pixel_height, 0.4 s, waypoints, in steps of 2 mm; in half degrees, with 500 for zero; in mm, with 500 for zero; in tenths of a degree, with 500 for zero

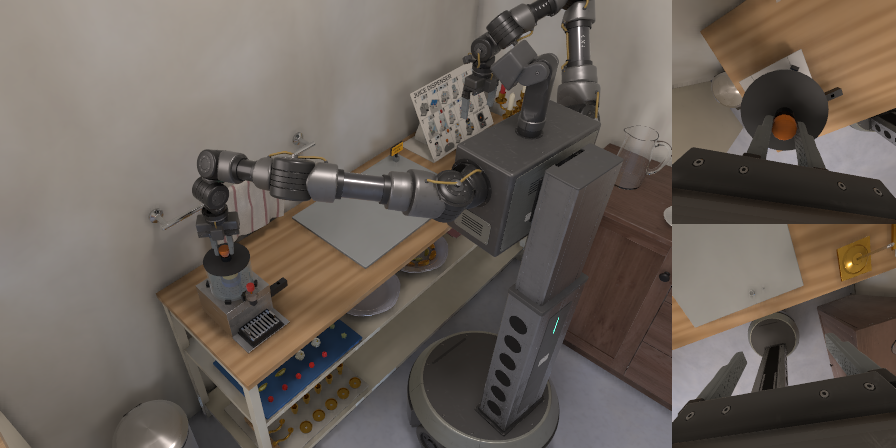R 421 919 1575, 0 100 0, 79 0 61, 110. L -359 1088 1130, 0 100 0, 100 0 10, 31. Base. Camera 2094, -2 66 75, 100 4 0

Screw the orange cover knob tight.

R477107587 L223249503500502500510 B500500500
